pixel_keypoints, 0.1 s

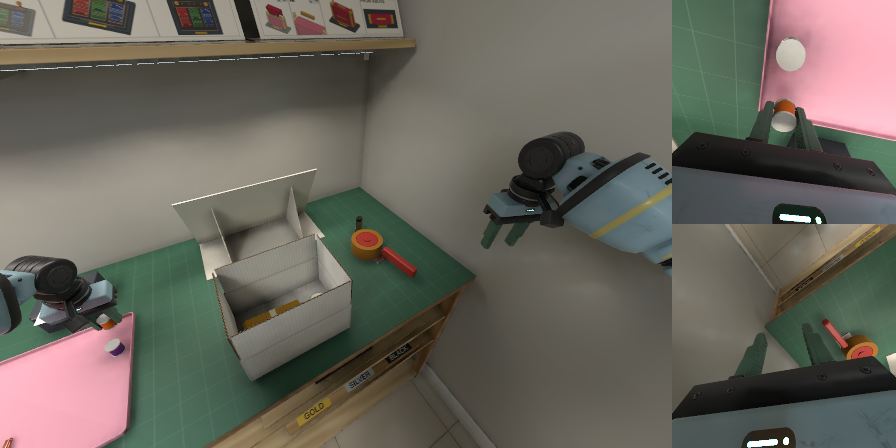R 371 39 563, 0 76 65, -99 9 -10, 50. L -572 243 619, -6 70 71, -86 32 -39, 29. Base. Camera 626, 0 -78 -62

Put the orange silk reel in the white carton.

R686459500 L237588455266630470277624452 B500500500
